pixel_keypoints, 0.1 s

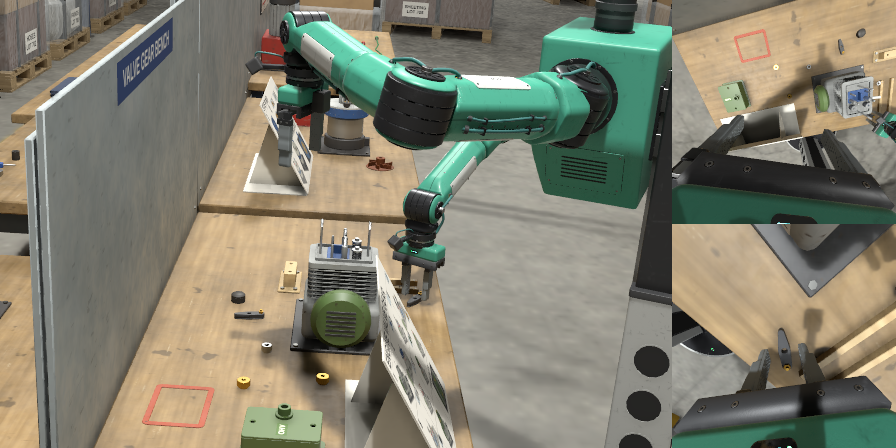R 183 156 2287, -6 94 34, -84 -23 49, 41. L -62 -127 1741, -6 94 34, 41 -29 87, 110. Base. Camera 933, 6 -94 -34

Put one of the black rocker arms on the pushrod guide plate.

R582535502588613502566603502 L467290500479378500447404500 B500500500
